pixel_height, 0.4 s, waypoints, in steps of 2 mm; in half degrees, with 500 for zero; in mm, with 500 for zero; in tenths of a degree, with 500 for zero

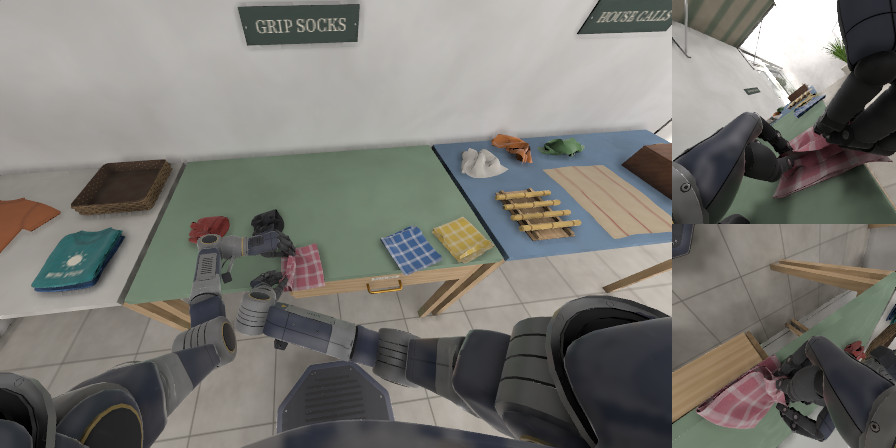R -162 656 282, 41 52 75, -79 62 0, 0, tips 13 41 125, 22 51 126, 1 50 127, -13 47 122, -28 49 109. L -152 655 386, 63 77 15, -75 64 -17, 0, tips 15 -37 124, 21 -51 126, 9 -51 127, -12 -47 122, -28 -49 110. Base. Camera 1491, 0 79 61, 100 0 0

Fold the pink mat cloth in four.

R285280425500500506500t506534483i497480491m504489494r500501500l500501500 L292250424499500506500t504467485i498520491m496513493r500500500l500500500 B500500500
